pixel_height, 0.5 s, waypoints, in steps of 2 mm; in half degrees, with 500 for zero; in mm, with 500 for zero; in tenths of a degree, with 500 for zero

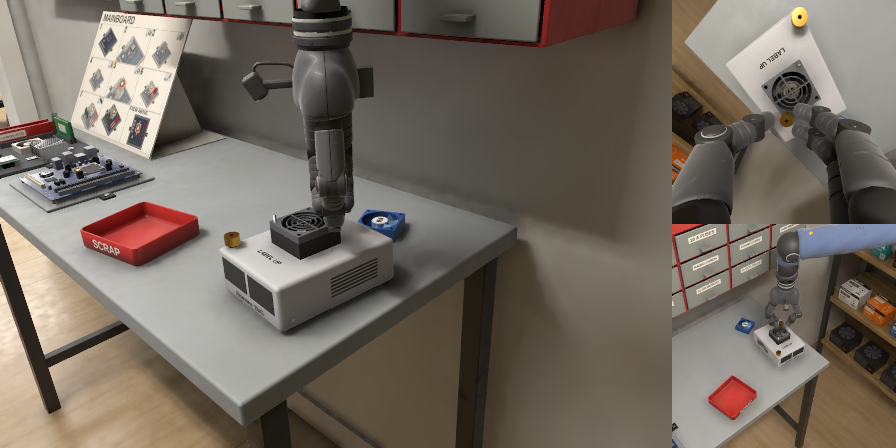R -16 265 609, 0 100 1, -3 -1 100, 23, tips 0 -24 177, 15 22 178, -15 22 178. Base. Camera 1140, -2 43 90, 100 5 0

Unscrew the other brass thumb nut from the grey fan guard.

R330203438500574501499t500500500i500500500m500501500 B500500500
